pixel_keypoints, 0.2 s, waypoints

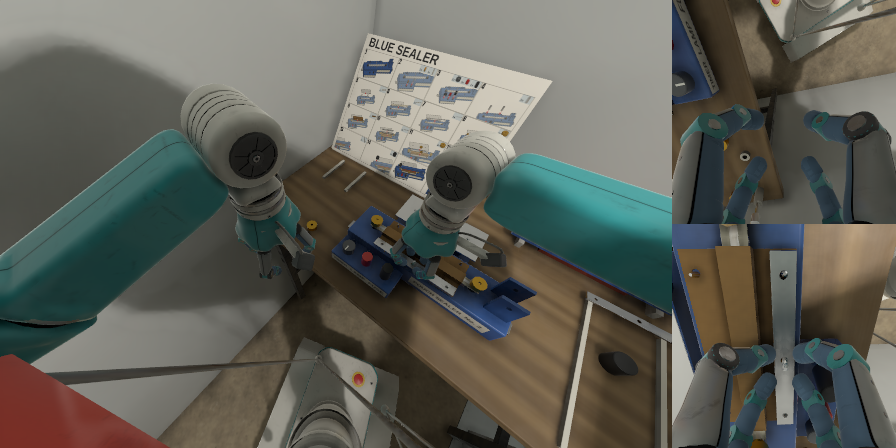R 148 68 422, -1 60 80, -100 6 -5, 25, tips 0 -19 122, 19 0 123, 0 20 122, -18 0 122. L -91 46 373, -1 58 82, -11 81 -57, 48, tips 0 31 123, 31 0 123, 0 -31 123, -31 0 123. Base. Head 20 55. Camera 455, 0 -57 -82

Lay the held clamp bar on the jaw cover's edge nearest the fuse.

R600495500591551501562555499t500493501i505500501m500504501r492500501 L427471496440566503450516495t500500500i501500500m500499500r500500500 B499500501 E498500
